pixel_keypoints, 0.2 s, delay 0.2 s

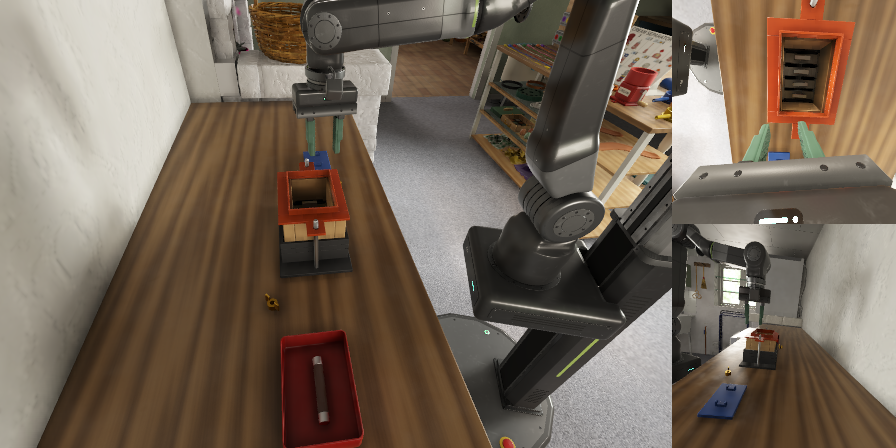R -24 -153 666, -4 75 66, -96 15 -23, 39. Base. Camera 502, 3 -75 -67

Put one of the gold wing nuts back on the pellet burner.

R503294634511371622490378619 B500500500
